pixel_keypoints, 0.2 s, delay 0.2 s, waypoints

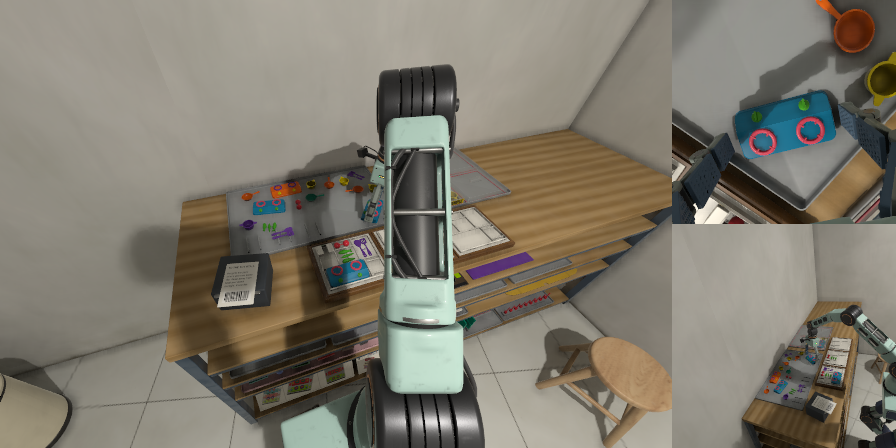R 123 -58 877, -12 67 73, 33 -66 67, 118. Base. Camera 603, 0 -71 -70

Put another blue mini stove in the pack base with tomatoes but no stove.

R545428500532489507541456493 B500500500
